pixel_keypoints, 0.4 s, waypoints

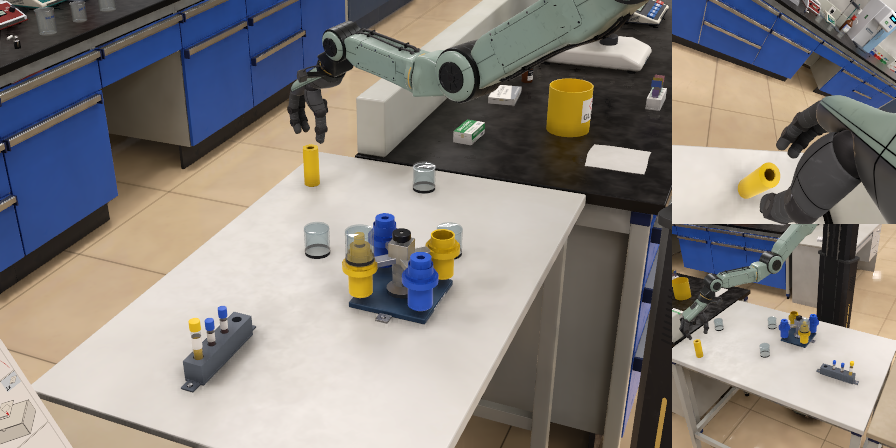R -58 -213 2117, 4 89 45, -53 -36 76, 60, tips 20 17 149, 31 95 150, 9 96 150, -13 48 80. Base. Camera 1755, -3 -89 -46

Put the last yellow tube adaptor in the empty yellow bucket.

R470292507483375506464358508t500499500i500500500r500500500 B500500500
